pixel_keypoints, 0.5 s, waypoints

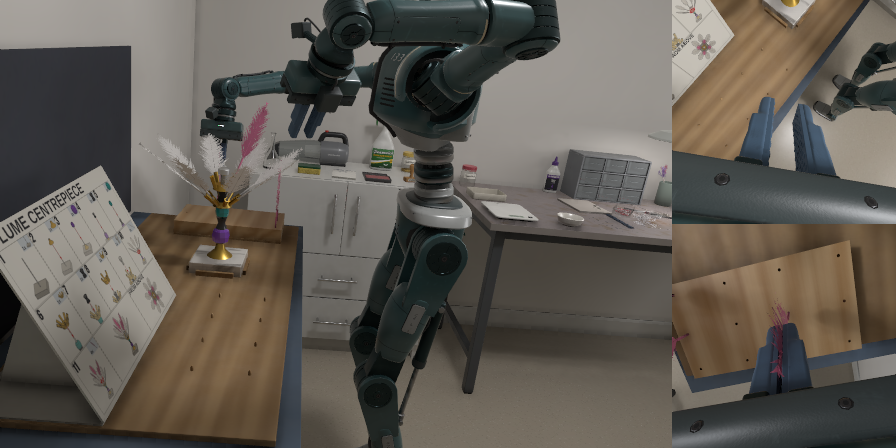R -322 -161 1585, -9 99 6, -99 -9 -6, 1. L -56 -157 951, -35 61 71, 88 -6 48, 18. Base. Camera 548, 11 -95 -30

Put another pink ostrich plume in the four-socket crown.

R360264413356335404352335407 B500500500
